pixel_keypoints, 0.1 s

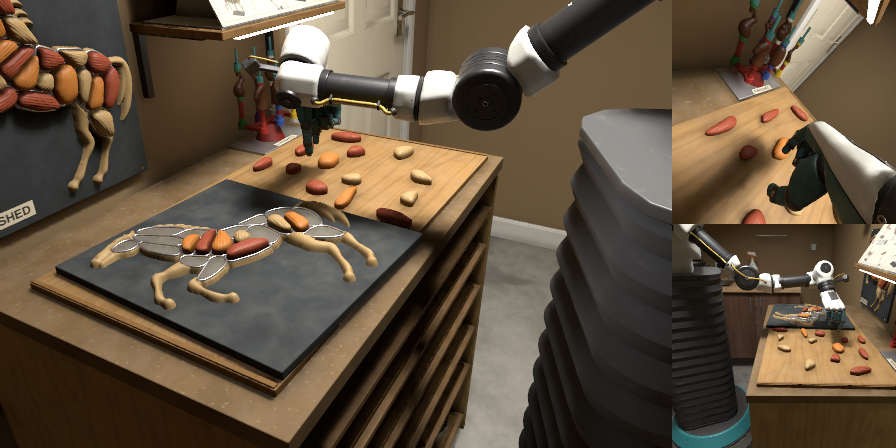R -46 -161 1114, 1 88 47, 17 -47 87, 31, tips 15 15 124, 15 79 126, 6 43 74, -10 40 66, -21 39 59. Base. Camera 471, -1 -88 -47

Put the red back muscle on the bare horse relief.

R491281534490375530494362534t499499501i500500500m500501500r500500500l500500500 B500500500
